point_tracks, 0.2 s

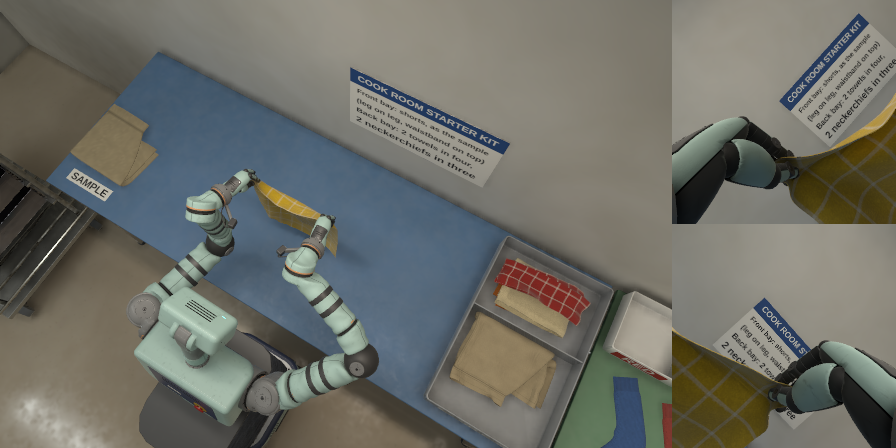R -19 -6 1377, 28 -16 95, 38 -89 -27, 0, tips 15 39 103, 18 45 106, 4 32 102. L -237 -128 1425, 36 -11 93, -52 80 30, 0, tips 13 -38 104, 19 -42 105, 4 -35 104. Base. Camera 1707, -2 -34 -94
0: (314.7, 228.1, 1.263)
1: (326.9, 223.9, 1.379)
2: (329.5, 217.7, 1.374)
3: (0.015, 0.039, 0.103)
4: (0.018, 0.045, 0.106)
5: (0.004, 0.032, 0.102)
10: (231.7, 180.6, 1.314)
11: (252.9, 182.2, 1.428)
12: (256.0, 176.5, 1.422)
13: (0.013, -0.038, 0.104)
14: (0.019, -0.042, 0.105)
15: (0.004, -0.035, 0.104)
base: (0.000, 0.000, 0.000)

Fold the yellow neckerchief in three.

0: (313.9, 227.8, 1.264)
1: (326.1, 223.6, 1.380)
2: (328.8, 217.4, 1.374)
3: (0.017, 0.069, 0.084)
4: (0.015, 0.019, 0.092)
5: (0.005, 0.026, 0.098)
10: (231.0, 180.4, 1.315)
11: (252.2, 182.0, 1.429)
12: (255.4, 176.4, 1.423)
13: (0.018, -0.071, 0.083)
14: (0.014, -0.017, 0.090)
15: (0.005, -0.026, 0.097)
base: (0.001, -0.006, 0.000)
